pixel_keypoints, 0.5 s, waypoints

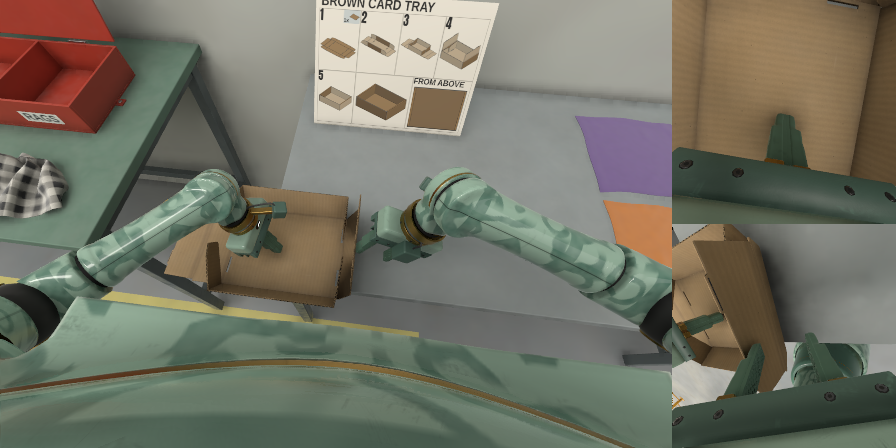R 75 51 550, -42 38 82, 90 30 32, 50. L -136 52 651, 34 48 81, -21 88 -43, 0. Base. Head 7 63. Camera 1401, 0 -45 -89

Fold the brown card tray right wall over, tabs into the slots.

R552500505499527503534543505 L410499512439544507442528512 B500500500
